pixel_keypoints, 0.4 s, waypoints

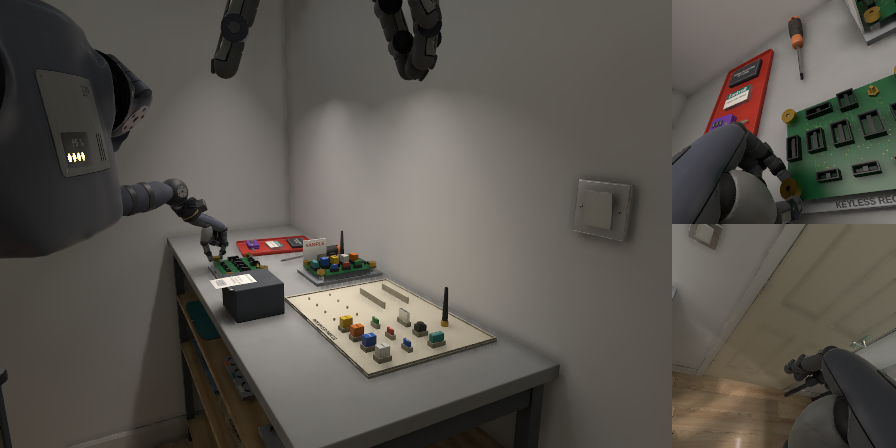R -10 -104 289, 0 98 22, 100 -2 6, 96, tips 15 -12 123, 21 106 124, 4 106 125, -13 107 122, -28 104 102. L -346 92 1312, 0 98 22, -67 16 -72, 6, tips 15 -33 124, 15 -63 126, 7 -45 63, -10 -42 56, -22 -41 51. Base. Camera 414, 0 -98 -21

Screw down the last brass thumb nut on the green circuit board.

R482068497 L377485500376547507382546493t501489497i502514496m500500500r499500500l501501501 B500500500
